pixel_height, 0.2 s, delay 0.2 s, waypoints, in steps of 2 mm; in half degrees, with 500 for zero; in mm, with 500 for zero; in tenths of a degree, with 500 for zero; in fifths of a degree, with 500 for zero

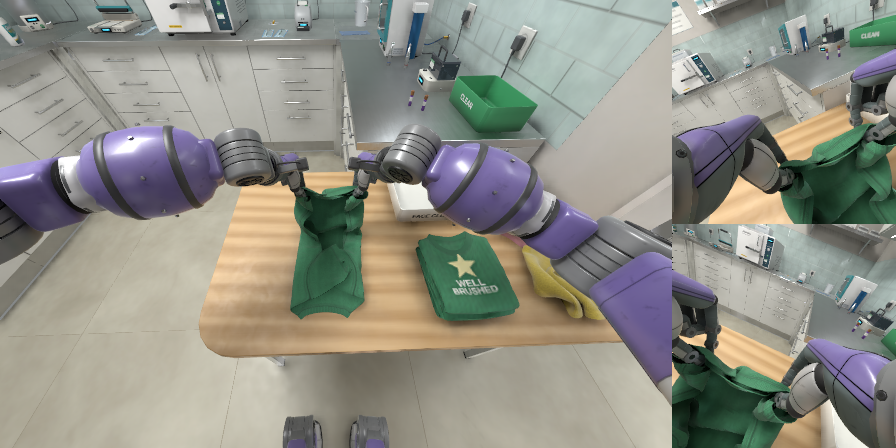R 51 385 411, -24 97 5, -4 -6 100, 0, tips 16 39 123, 17 55 124, 7 45 63, -10 43 56. L -83 383 406, 24 97 7, 4 6 -100, 0, tips 16 -38 123, 16 -54 124, 6 -45 63, -10 -43 56. Base. Head 0 52. Camera 1311, 0 78 62, 100 0 0

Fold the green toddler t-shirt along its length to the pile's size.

R354188454486500500501t500505498i500496498m500500500r500500500 L303189454485500499500t500492497i501507497m500500500r500500500 B499500500
